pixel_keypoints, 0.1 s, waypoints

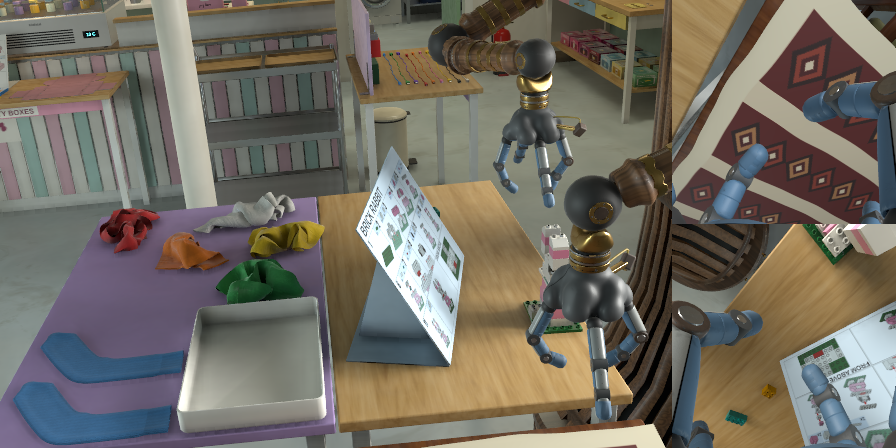R 439 -89 1739, 8 92 40, -100 8 2, 62, tips 0 -41 179, 142 0 161, 0 41 179, -142 0 162. L 401 226 1259, 8 91 41, 99 -4 -12, 53, tips 0 36 166, 146 0 158, 0 -36 166, -146 0 158. Base. Camera 909, -8 -91 -41

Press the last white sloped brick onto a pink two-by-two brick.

R688347524706419523668425524t500500500i503500497m500500500r495500496 L748610500767705500724706500t500500500i500500500m500500499r500500501 B500500500
